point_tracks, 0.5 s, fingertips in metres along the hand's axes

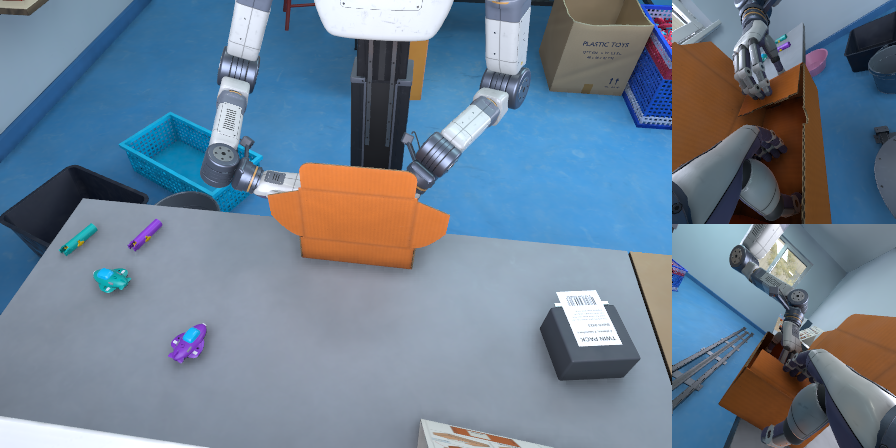R -55 -32 1094, 49 64 59, 86 -24 -45, 83, tips 15 -1 124, 20 97 125, 4 97 125, -13 95 121, -28 96 107. L 106 9 1120, 1 68 73, 94 -25 22, 60, tips 15 -10 124, 21 -85 125, 4 -85 125, -13 -87 122, -27 -89 109. Base. Camera 1608, -1 -68 -74
0: (280.7, 170.8, 1.023)
1: (291.6, 214.3, 1.118)
2: (330.1, 202.7, 1.071)
3 thumb: (0.015, -0.001, 0.124)
4 index: (0.020, 0.097, 0.125)
5 middle: (0.004, 0.097, 0.125)
6 ring: (-0.013, 0.095, 0.121)
7 little: (-0.028, 0.096, 0.107)
10: (384.7, 188.3, 1.032)
11: (397.3, 222.3, 1.129)
12: (365.2, 231.2, 1.111)
13 thumb: (0.015, -0.010, 0.124)
14 index: (0.021, -0.085, 0.125)
15 middle: (0.004, -0.085, 0.125)
16 ring: (-0.013, -0.087, 0.122)
17 little: (-0.027, -0.089, 0.109)
base: (0.000, 0.000, 0.000)

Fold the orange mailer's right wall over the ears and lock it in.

0: (291.0, 172.8, 1.022)
1: (298.5, 214.6, 1.114)
2: (329.3, 209.3, 1.085)
3 thumb: (0.016, 0.015, 0.125)
4 index: (0.020, 0.084, 0.125)
5 middle: (0.004, 0.086, 0.125)
6 ring: (-0.013, 0.083, 0.121)
7 little: (-0.028, 0.085, 0.109)
10: (385.4, 190.8, 1.038)
11: (398.6, 224.0, 1.136)
12: (365.5, 233.3, 1.117)
13 thumb: (0.015, -0.008, 0.124)
15 middle: (0.004, -0.086, 0.125)
16 ring: (-0.013, -0.086, 0.122)
